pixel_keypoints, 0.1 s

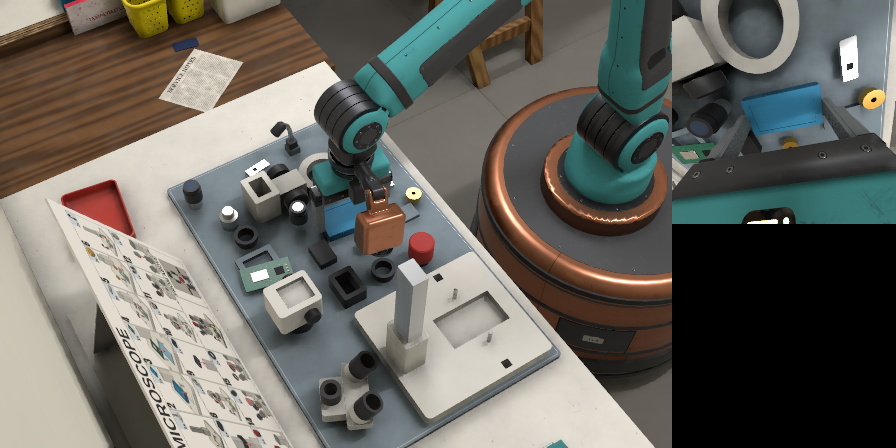R 25 -19 1447, 2 60 80, 91 -34 23, 99. Camera 1183, -2 -59 -80

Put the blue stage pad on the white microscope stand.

R514410500484498501545465500
